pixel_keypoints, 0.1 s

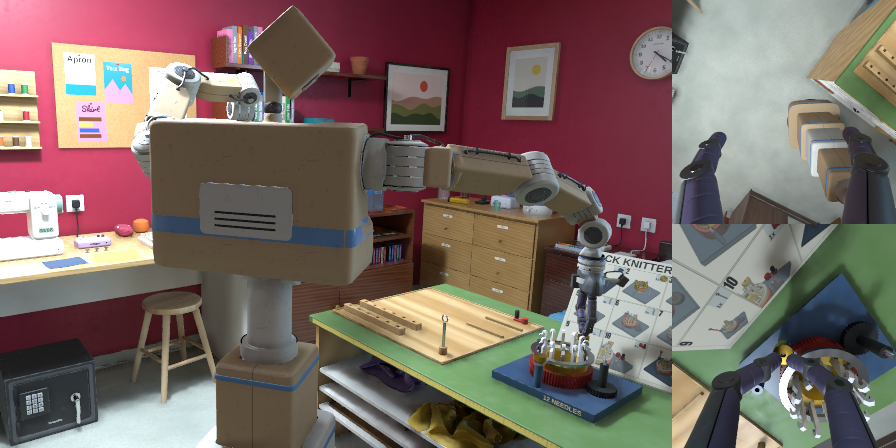R 597 252 1332, -2 98 19, -12 18 -98, 4, tips 0 -11 146, 0 10 146. L -287 -107 1673, -3 98 19, 96 8 -26, 126, tips 0 75 146, 0 -74 147. Base. Camera 1380, 2 -98 -19

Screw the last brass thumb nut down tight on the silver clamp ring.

R751586501744655498747659503t500499500i500500500 L405386500427448500383444500 B500500500
